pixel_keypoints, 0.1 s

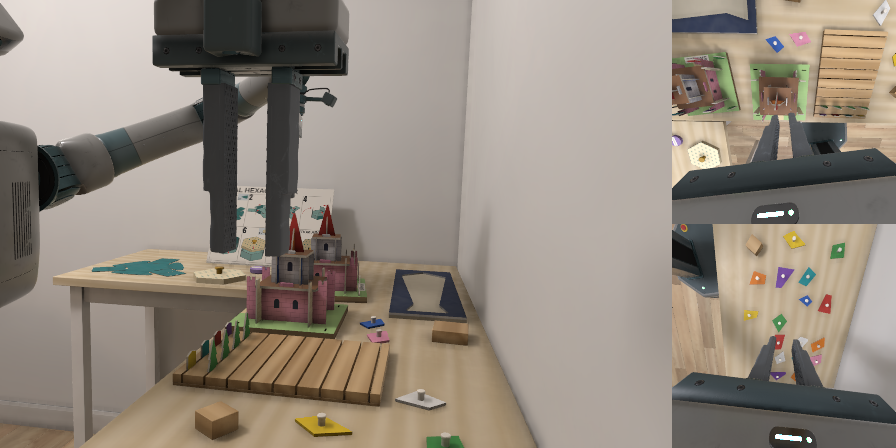R -63 9 374, -3 99 10, 98 5 -21, 30. L -102 -68 1090, -3 99 11, 1 11 -99, 18. Base. Camera 340, 3 -99 -11

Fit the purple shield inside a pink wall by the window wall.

R416267500 L442362470442450471439449470 B500500500
